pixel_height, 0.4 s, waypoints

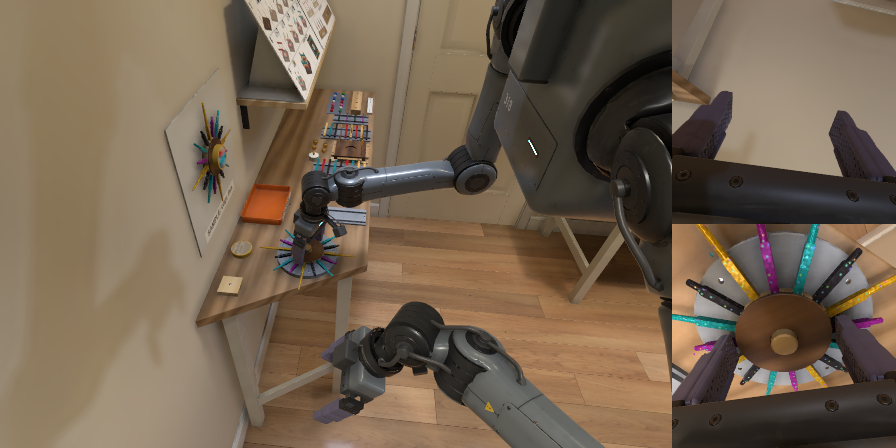R -54 759 753, -11 99 6, -47 0 -88, 94. L 5 638 311, -56 83 5, -9 0 -100, 94. Base. Camera 794, 2 67 75, 100 -3 0

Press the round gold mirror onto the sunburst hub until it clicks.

R295241054500500501500 B500500500
